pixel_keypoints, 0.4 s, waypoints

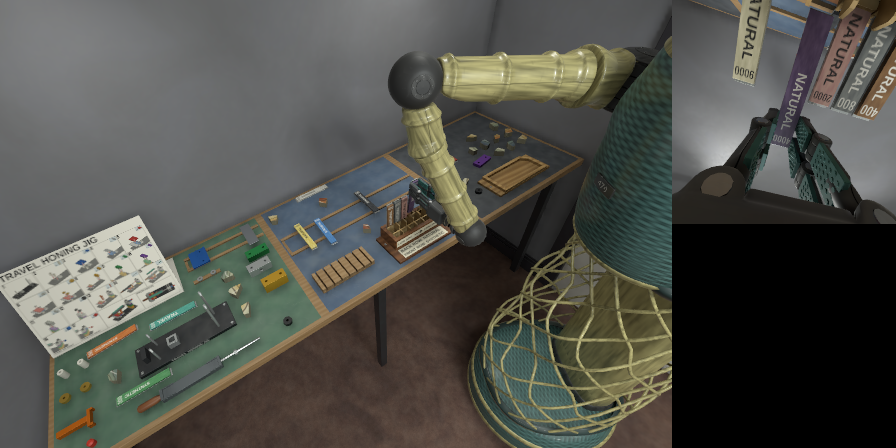R 273 -118 1130, -54 -62 58, -84 45 -31, 24. Base. Camera 954, -11 -70 -71

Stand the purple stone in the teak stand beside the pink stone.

R606479504584445502576451505 B500500500
